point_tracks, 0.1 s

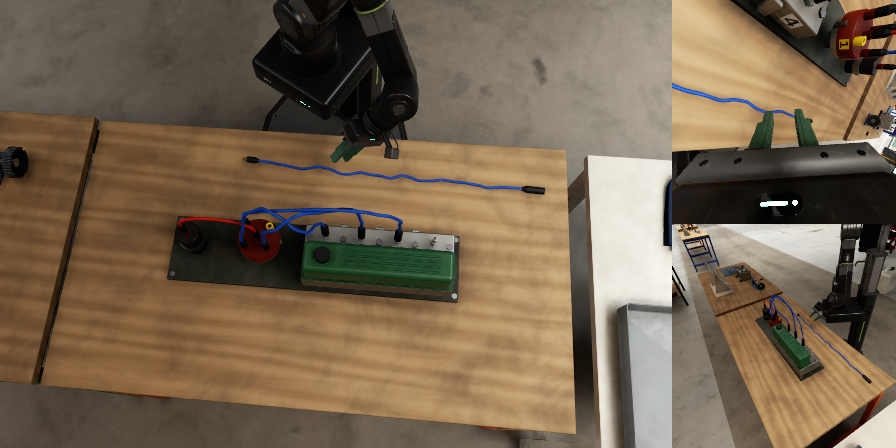R 13 -161 1428, -55 47 69, -73 13 -67, 28. Base. Camera 1434, -4 -32 -95
0: (370.4, 126.0, 1.345)
1: (347.8, 154.7, 1.444)
2: (333.1, 155.8, 1.411)
base: (0.000, 0.000, 0.000)

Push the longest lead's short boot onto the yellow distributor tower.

0: (348.8, 126.4, 1.355)
1: (323.7, 148.6, 1.455)
2: (311.6, 154.6, 1.421)
